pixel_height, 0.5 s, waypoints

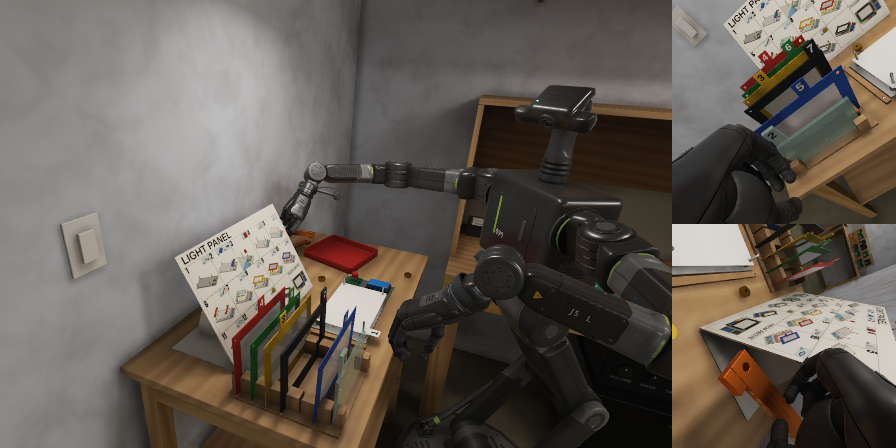R -126 517 1170, -41 91 4, -8 1 -100, 9, tips 18 30 107, 18 62 108, 6 45 63, -10 42 56, -22 42 51. L 172 460 551, 1 100 -1, 94 -1 -35, 13, tips 15 -32 125, 21 -61 125, 4 -60 125, -12 -61 122, -27 -64 109. Base. Camera 656, 2 37 93, 100 -6 0

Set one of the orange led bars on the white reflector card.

R305213230500507500491t500510495i502489494m500499500r500501500l501499500 L414349196500500500501i500500500m500501500r500500500 B500500500
